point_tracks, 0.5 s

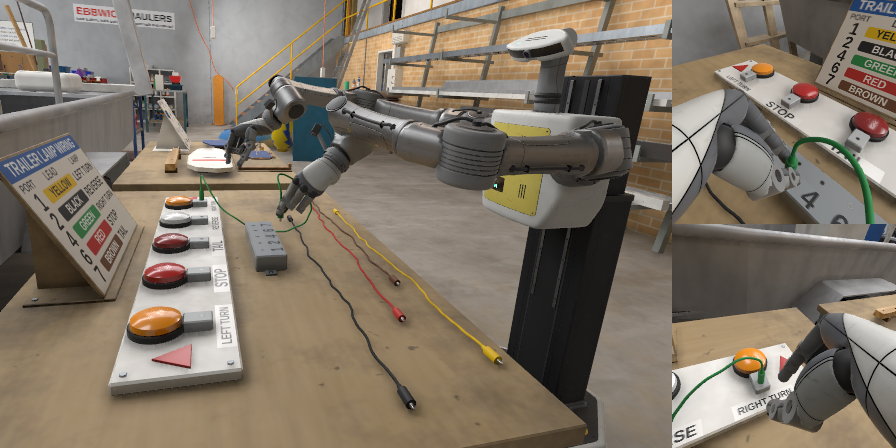R -295 -185 1304, -32 94 -9, -87 -26 42, 12, tips 15 31 134, 16 71 136, 7 47 80, -11 44 71. L -118 -33 1001, -62 70 36, 24 -27 93, 2, tips 16 -37 135, 17 -62 135, 7 -48 67, -11 -47 60. Base. Camera 370, 5 -96 -29
0: (247.4, 121.4, 1.315)
1: (237.9, 160.6, 1.298)
2: (229.3, 158.4, 1.311)
3: (0.015, 0.031, 0.134)
4: (0.016, 0.071, 0.136)
5: (0.007, 0.047, 0.080)
6: (-0.011, 0.044, 0.071)
10: (314.4, 168.3, 0.959)
11: (283.8, 207.0, 1.012)
12: (280.4, 209.4, 0.991)
13: (0.016, -0.037, 0.135)
14: (0.017, -0.062, 0.135)
15: (0.007, -0.048, 0.067)
16: (-0.011, -0.047, 0.060)
base: (0.000, 0.000, 0.000)

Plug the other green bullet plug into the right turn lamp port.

0: (247.3, 121.5, 1.315)
1: (237.9, 160.7, 1.298)
2: (229.2, 158.5, 1.311)
4: (0.016, 0.071, 0.135)
10: (307.5, 169.5, 0.962)
11: (277.0, 208.1, 1.014)
12: (273.7, 210.2, 0.995)
13: (0.017, -0.052, 0.130)
14: (0.019, -0.049, 0.131)
15: (0.007, -0.049, 0.067)
16: (-0.011, -0.046, 0.061)
